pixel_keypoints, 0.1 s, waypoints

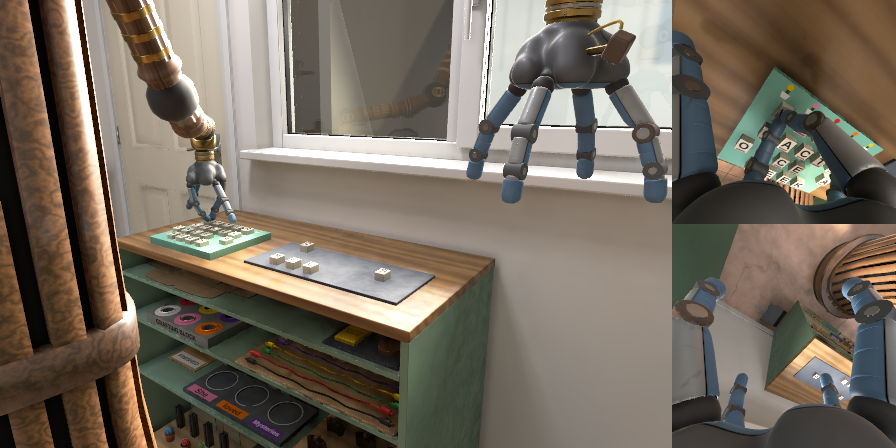R 275 -60 582, 1 96 26, -69 -19 70, 195, tips 0 -110 179, 109 0 179, 0 109 179, -109 0 179. L -412 -28 1499, 1 97 26, 71 -19 67, 0, tips 0 7 179, 138 0 165, 0 -9 180, -139 0 163. Base. Camera 419, -1 -96 -26

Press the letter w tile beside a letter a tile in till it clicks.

R725279501812444501638415501 L377429486382483486377485486t500498498i504500496m500504498r501500500 B500500500
